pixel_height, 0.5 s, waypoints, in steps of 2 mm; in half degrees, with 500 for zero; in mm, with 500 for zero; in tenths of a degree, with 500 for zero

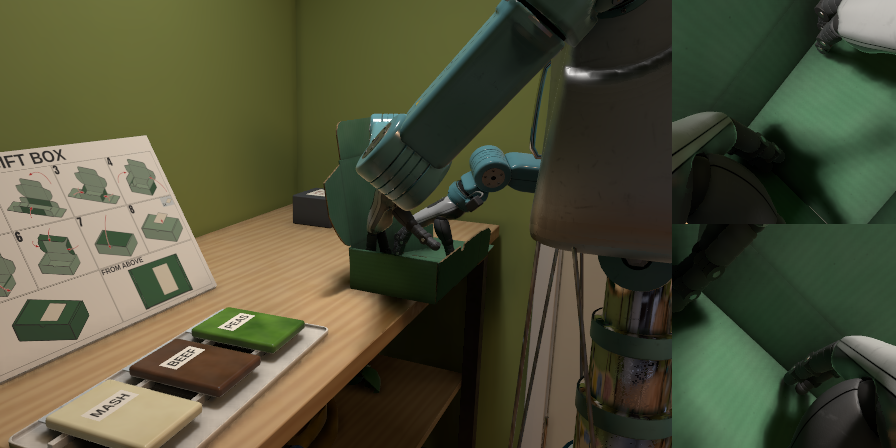R 178 366 1162, -3 100 1, -88 -3 48, 96, tips 15 -13 123, 21 105 124, 4 108 125. L 129 322 1034, 49 80 -36, 63 -61 -48, 96, tips 15 12 123, 21 -104 125, 4 -106 125. Base. Camera 1181, 0 24 97, 100 0 0

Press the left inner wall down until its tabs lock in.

R427266400498500498500t500501500i500501500m501503500 L403261431500499500500t500500500i500498500m499499500 B500500500
